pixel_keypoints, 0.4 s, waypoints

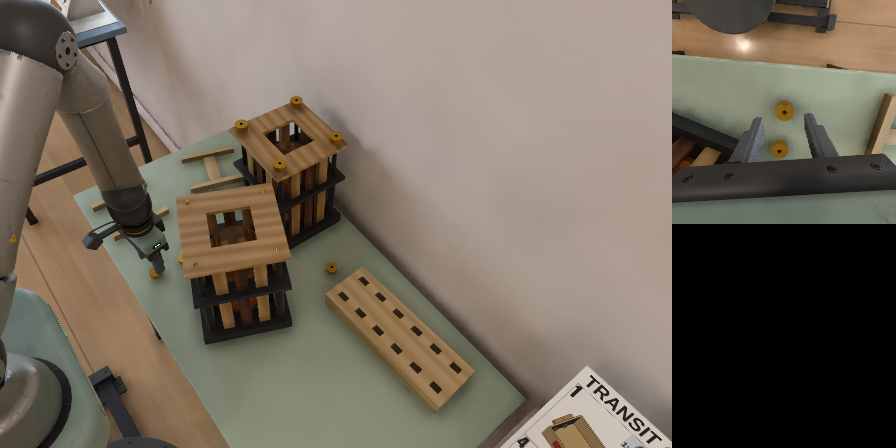R -393 78 1090, -6 62 78, -74 -55 38, 46. Base. Camera 985, 6 -62 -78

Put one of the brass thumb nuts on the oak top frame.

R307521534329582532310557531 B500500500
